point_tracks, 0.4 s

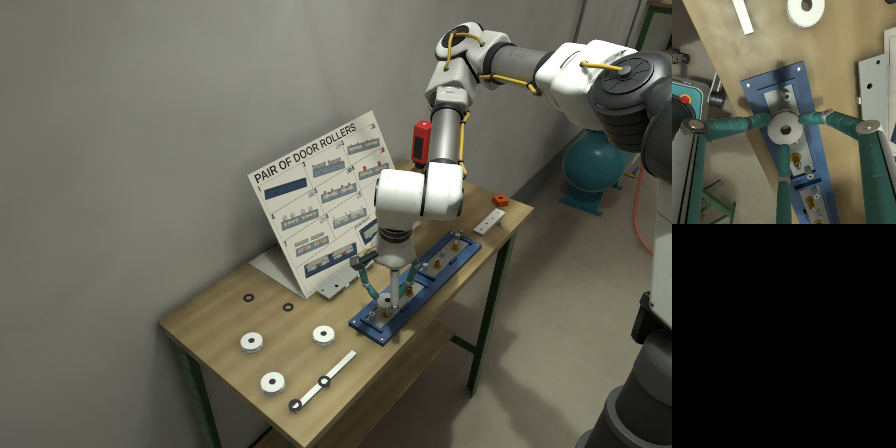R 107 156 1031, 2 70 71, -4 -71 70, 37, tips 0 -24 199, 22 13 199, -22 12 199. Base. Camera 801, -1 -80 -60
0: (390.8, 261.4, 0.945)
1: (388.8, 310.9, 1.011)
2: (385.6, 288.1, 1.051)
3: (0.000, -0.024, 0.199)
4: (0.022, 0.013, 0.199)
5: (-0.022, 0.012, 0.199)
base: (0.000, 0.000, 0.000)

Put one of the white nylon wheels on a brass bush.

0: (390.0, 262.8, 0.947)
1: (387.5, 309.1, 1.018)
2: (385.2, 292.1, 1.047)
3: (0.000, -0.015, 0.197)
4: (0.009, 0.005, 0.196)
5: (-0.008, 0.006, 0.196)
